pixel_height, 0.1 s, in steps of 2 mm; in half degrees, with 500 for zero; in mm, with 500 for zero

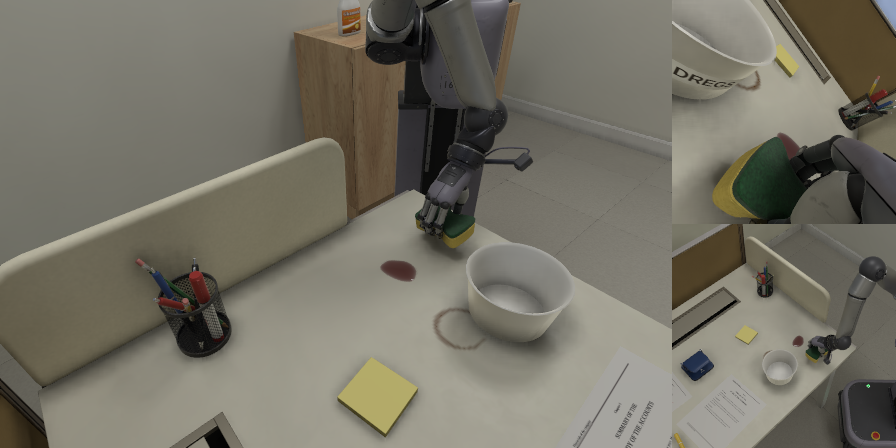R 175 469 581, 0 100 0, -75 0 -67, 31, tips 14 17 104, 17 60 104, 3 61 104, -11 61 103. Camera 1262, -3 61 79, 100 5 0

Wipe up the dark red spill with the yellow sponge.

R424234395500490500484t500509499i500494500m500496500r500494499
